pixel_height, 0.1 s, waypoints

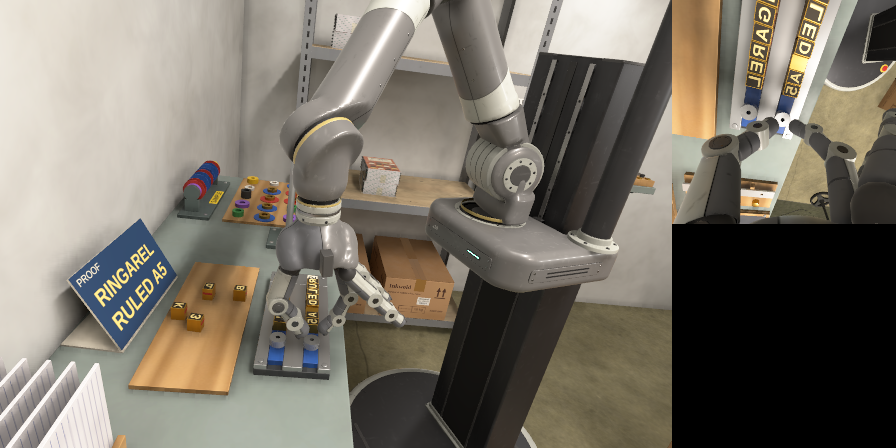R 16 396 533, 7 100 2, 96 -7 25, 13, tips 0 -19 176, 30 124 157, 0 17 178, -30 125 157. Base. Camera 463, 5 39 92, 99 -13 0

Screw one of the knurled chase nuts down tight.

R312327058500501500500t500499499i500501499m500500500r500500500 B499500500
